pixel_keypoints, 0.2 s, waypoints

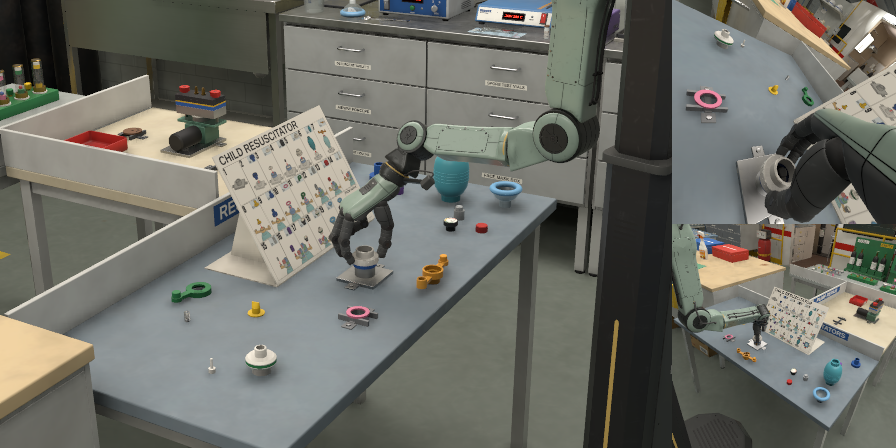R 61 60 2260, 2 92 39, -97 12 -22, 50, tips 19 21 149, 31 90 150, 8 90 150, -13 52 67. Base. Camera 994, -2 -92 -39

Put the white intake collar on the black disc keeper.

R527463500540542496515542503t502518497i498490498m500493498r500500500
